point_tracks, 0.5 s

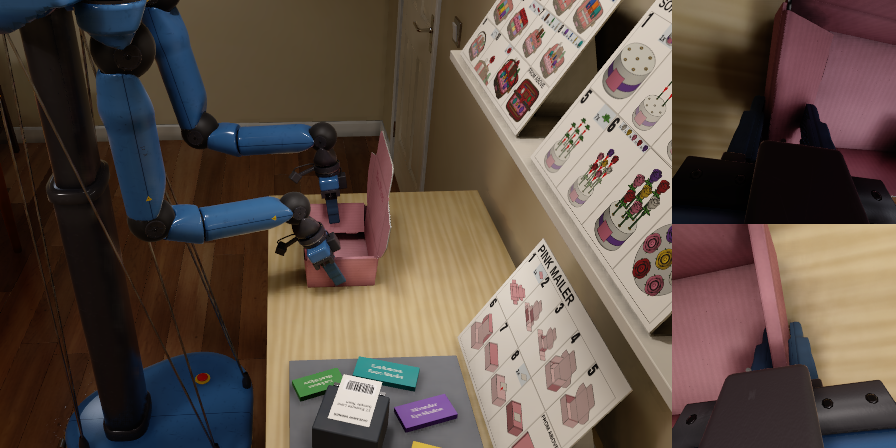R 6 128 1697, 45 73 51, 7 54 -84, 14. L -7 -25 1873, 12 88 46, 6 46 -89, 39. Base. Camera 1049, 1 -84 -54
0: (314.4, 239.9, 1.636)
1: (336.9, 271.3, 1.711)
2: (337.9, 279.6, 1.683)
10: (326.7, 173.0, 1.818)
11: (333.2, 218.6, 1.847)
12: (331.9, 208.9, 1.899)
base: (0.000, 0.000, 0.000)

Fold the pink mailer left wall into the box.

0: (313.8, 242.8, 1.640)
1: (337.2, 273.8, 1.713)
2: (338.2, 281.5, 1.687)
10: (310.9, 185.5, 1.825)
11: (331.8, 224.6, 1.864)
12: (330.5, 214.6, 1.907)
